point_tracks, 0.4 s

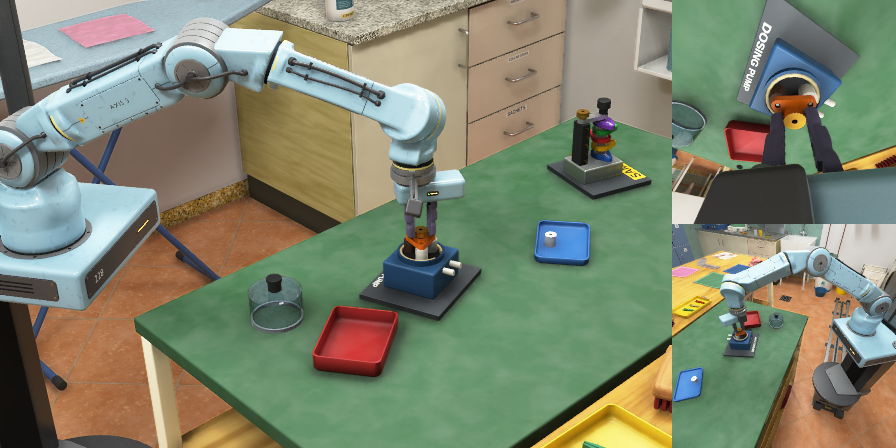R 123 7 1660, 5 88 48, 99 -12 12, 22. Base. Camera 920, -5 -88 -48
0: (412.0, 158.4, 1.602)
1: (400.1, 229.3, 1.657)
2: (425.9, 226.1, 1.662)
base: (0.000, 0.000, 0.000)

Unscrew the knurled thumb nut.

0: (413.1, 159.7, 1.598)
1: (400.3, 233.9, 1.644)
2: (427.9, 224.1, 1.667)
